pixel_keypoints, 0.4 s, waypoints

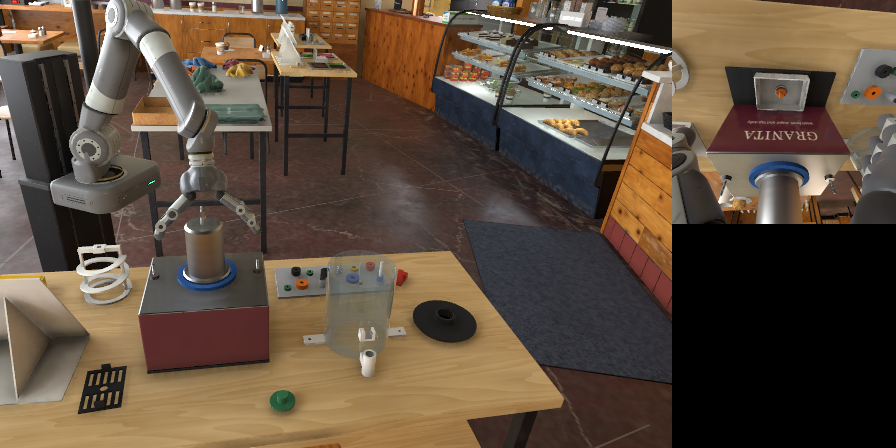R -320 28 1216, 5 98 21, 98 -9 19, 152, tips 0 -119 156, 30 119 160, 0 119 160, -30 119 160. Base. Camera 787, 6 -88 -47

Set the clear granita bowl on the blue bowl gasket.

R367435479336512479408502480t500499500i500500500r500500500 B500500500
